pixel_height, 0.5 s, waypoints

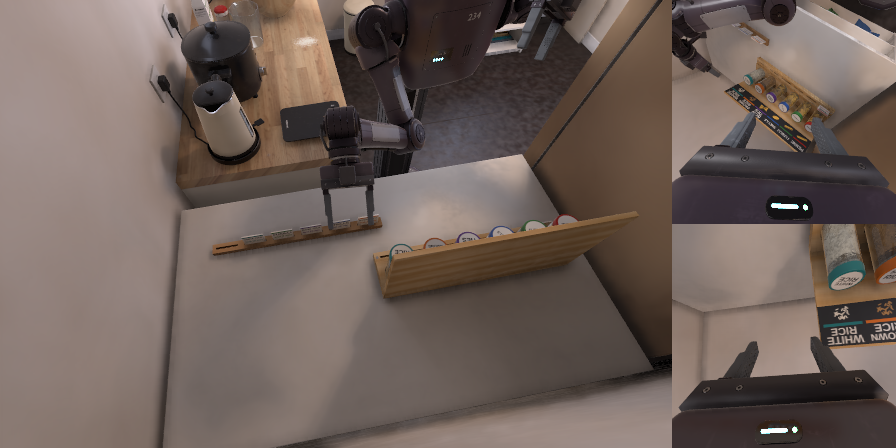R 6 601 349, 7 54 -84, 100 0 8, 75. L 421 450 697, -30 76 -57, 78 54 32, 80. Base. Camera 862, -4 87 50, 100 4 0

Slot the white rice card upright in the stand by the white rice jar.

R280226167522498501500 L532048413500500500500 B500500500
